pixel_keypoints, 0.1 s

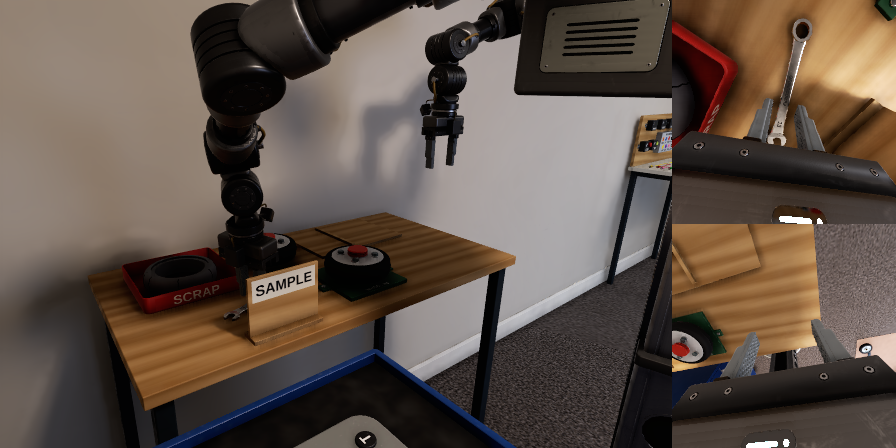R 277 -164 1146, -1 95 30, 80 -17 57, 70. L -165 133 847, 2 92 40, 84 20 -50, 30. Base. Camera 1255, 1 -95 -30

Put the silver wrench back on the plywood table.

R606338500 L409487485433581473398564497 B500500500
